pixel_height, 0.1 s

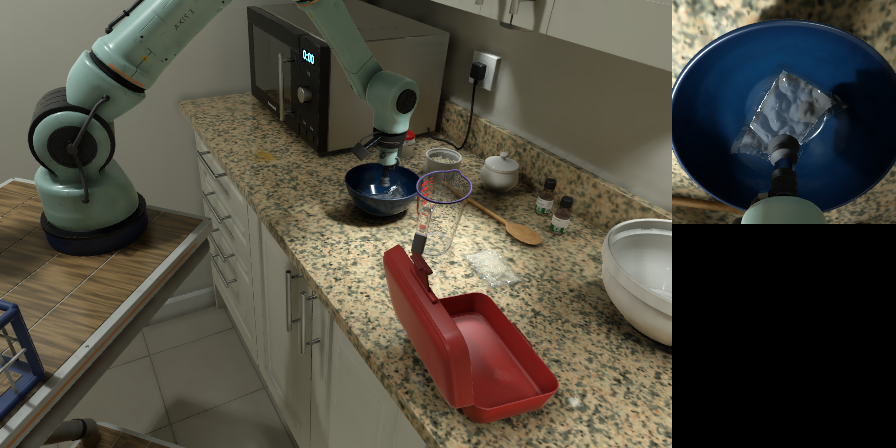R 126 532 968, 0 100 0, -86 0 51, 0. Camera 592, 2 55 83, 100 -4 0

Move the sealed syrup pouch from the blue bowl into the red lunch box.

R383190042500513500500
